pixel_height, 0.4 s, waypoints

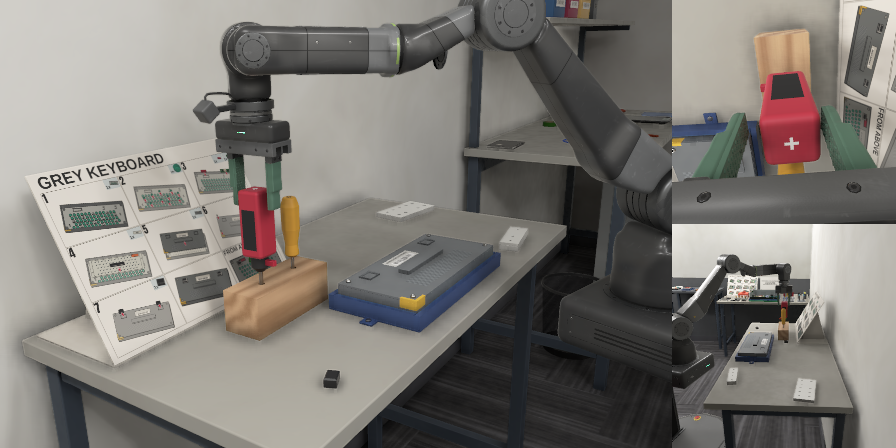R -128 237 946, 0 100 0, -84 0 55, 58. Base. Camera 448, -1 28 96, 100 2 0

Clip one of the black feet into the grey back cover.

R268174258500500500472 B500500500
